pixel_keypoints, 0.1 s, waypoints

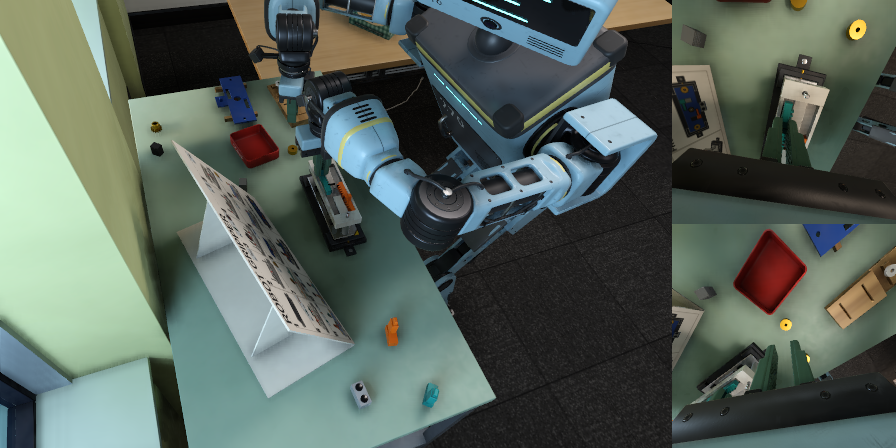R -102 -260 1085, -9 58 81, 8 -81 59, 19. L -32 -123 1029, -9 58 81, 94 -23 26, 7. Base. Camera 874, 9 -58 -81

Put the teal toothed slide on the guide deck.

R457270500455342499457326499 L487359503488417502479419504 B500500500
